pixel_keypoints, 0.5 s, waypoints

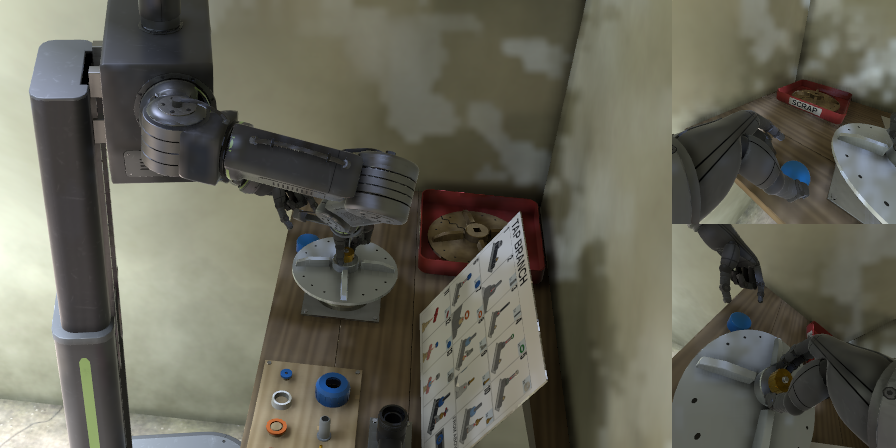R 18 56 1914, -6 81 59, 33 -54 78, 31, tips 13 16 104, 20 60 106, 5 60 105, -8 34 48, -18 34 44. L -69 -15 2050, 50 86 1, -68 40 -61, 43, tips 13 -1 105, 13 -77 106, 5 -36 62, -9 -34 55, -18 -33 50. Base. Camera 1279, 6 -80 -59

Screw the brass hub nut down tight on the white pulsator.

R513467499517550504501534495t500501500i500494500m500494500r499500507l501499507 L436412501454497500477477502t501500500i500500500m500500500r500500499l500500500 B500500500
